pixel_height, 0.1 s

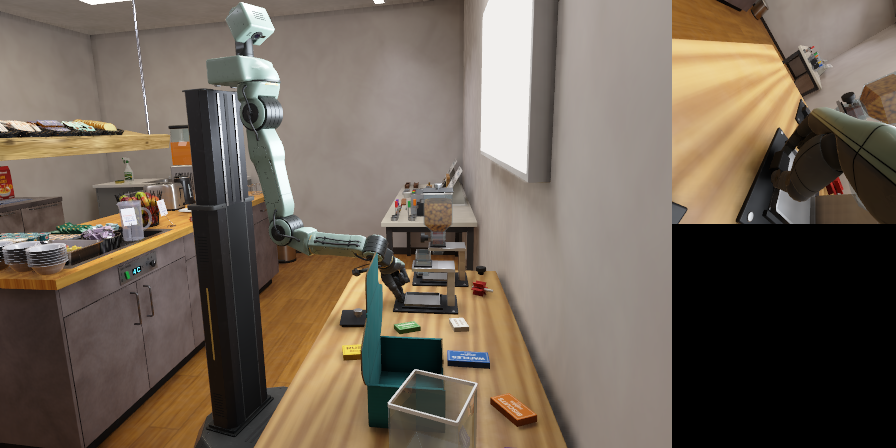R 203 577 1573, 38 92 1, 19 -9 98, 14, tips 19 36 147, 20 84 149, 8 54 76, -14 52 68. Base. Camera 607, -1 19 98, 100 4 0

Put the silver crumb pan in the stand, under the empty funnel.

R401295030500500500486t506546477i512445471m500499501r500500500
